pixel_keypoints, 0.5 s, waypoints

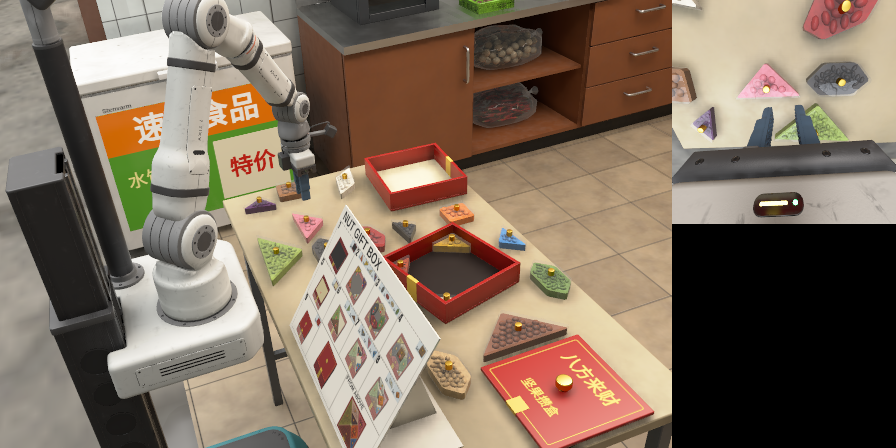R -80 -79 1691, 10 84 54, 39 47 -79, 27. Base. Camera 983, -9 -83 -55

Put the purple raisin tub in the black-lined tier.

R412365581413423575426430583 B500500500
